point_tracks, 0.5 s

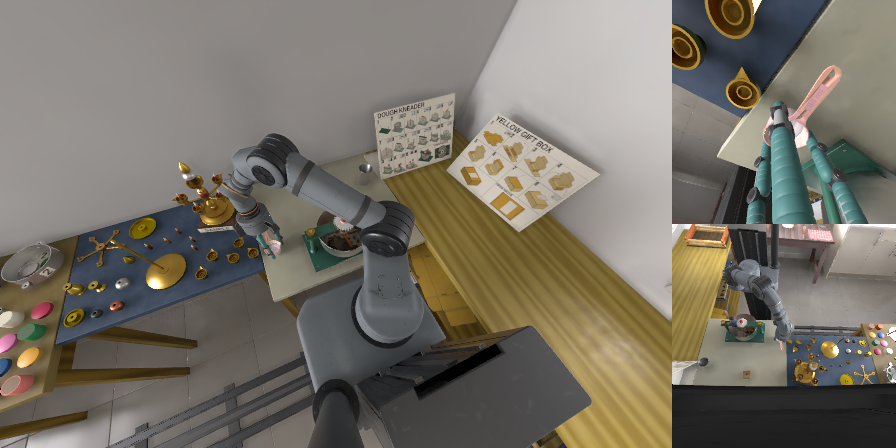R -245 93 867, 15 66 74, -19 -71 67, 59. Base. Head -22 58. Camera 822, 0 -53 -85
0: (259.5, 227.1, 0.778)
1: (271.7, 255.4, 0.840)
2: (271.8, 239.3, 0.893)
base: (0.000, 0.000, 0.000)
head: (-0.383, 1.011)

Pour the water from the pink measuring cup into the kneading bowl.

0: (264.4, 215.6, 0.742)
1: (277.0, 245.8, 0.805)
2: (277.0, 230.1, 0.856)
head: (-0.381, 1.008)
